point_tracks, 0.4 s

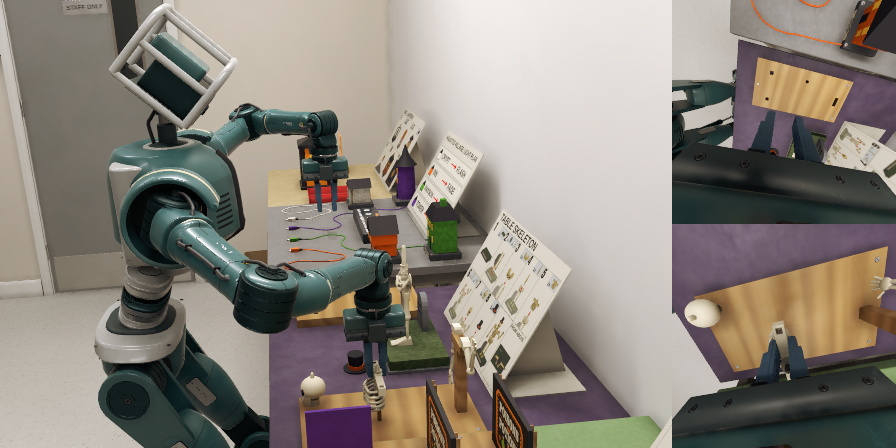R 76 275 1394, 6 95 30, 99 -8 7, 13. L -23 -44 1848, 5 95 29, 99 -7 8, 25. Base. Camera 775, -5 -95 -30
0: (372.6, 309.9, 1.358)
1: (366.7, 368.9, 1.393)
2: (383.9, 367.3, 1.395)
10: (323.5, 158.4, 1.813)
11: (335.0, 204.7, 1.849)
12: (317.1, 206.0, 1.846)
base: (0.000, 0.000, 0.000)

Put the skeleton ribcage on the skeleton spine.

0: (376.5, 267.7, 1.380)
1: (373.7, 326.5, 1.415)
2: (384.0, 325.6, 1.416)
10: (323.7, 158.5, 1.813)
11: (335.2, 204.8, 1.849)
12: (317.2, 206.1, 1.846)
